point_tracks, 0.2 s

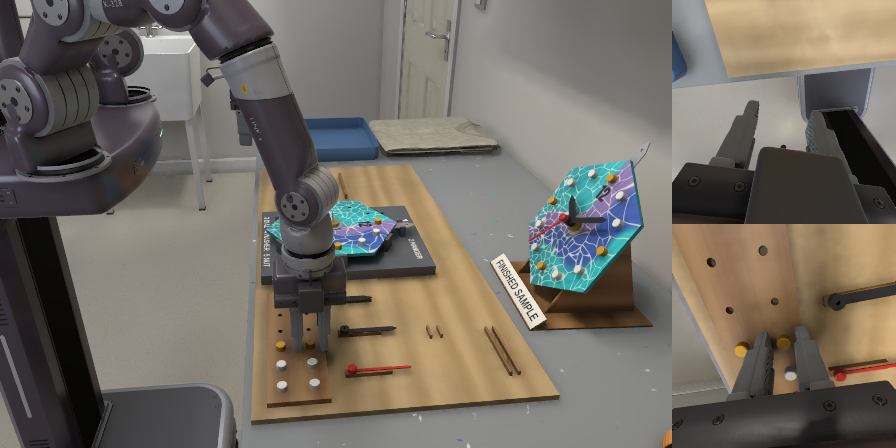R -36 164 773, 0 89 46, 99 -4 9, 25. L -201 -206 1275, -1 89 46, -19 45 -87, 51. Base. Camera 530, 0 -89 -46
0: (307.9, 266.2, 0.718)
1: (293.7, 339.2, 0.771)
2: (325.3, 337.2, 0.775)
10: (245.6, 83.7, 1.220)
11: (244.2, 140.0, 1.244)
12: (253.9, 130.7, 1.306)
base: (0.000, 0.000, 0.000)

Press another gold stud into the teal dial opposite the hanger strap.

0: (307.8, 266.2, 0.718)
1: (293.7, 339.3, 0.771)
2: (325.4, 337.3, 0.775)
10: (245.5, 83.7, 1.220)
11: (244.1, 140.0, 1.244)
12: (253.8, 130.7, 1.306)
